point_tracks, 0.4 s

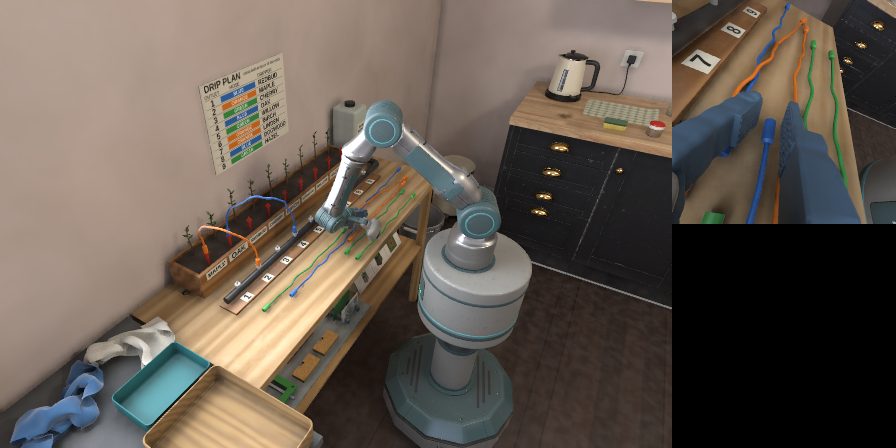R 103 -39 1666, 50 -9 86, 86 19 -47, 24. Base. Camera 1001, -1 -80 -60
0: (347.2, 215.0, 1.562)
1: (357.1, 211.7, 1.676)
2: (367.3, 213.8, 1.655)
base: (0.000, 0.000, 0.000)

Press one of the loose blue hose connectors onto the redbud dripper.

0: (347.4, 214.5, 1.561)
1: (357.4, 211.3, 1.675)
2: (367.6, 213.3, 1.655)
